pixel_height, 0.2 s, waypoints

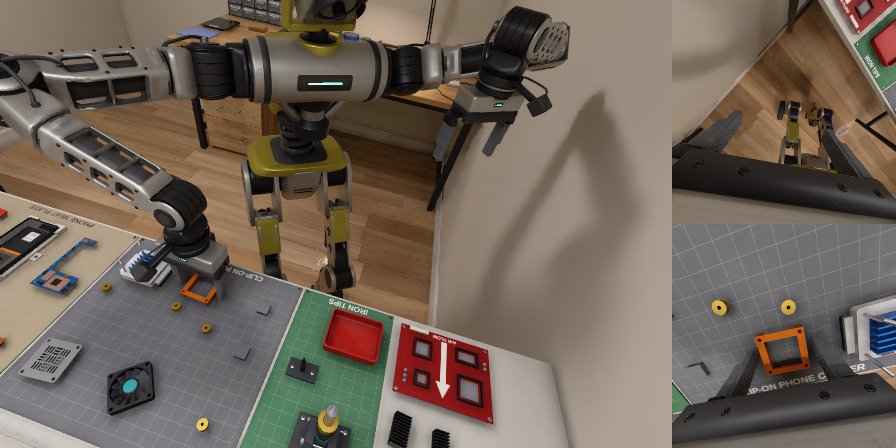R -194 555 357, 0 100 -1, -95 0 32, 76. L 297 311 549, 0 100 0, -95 0 -32, 110. Base. Camera 571, 9 70 71, 99 -13 0

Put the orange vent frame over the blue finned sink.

R201284016501500499474 B500500500
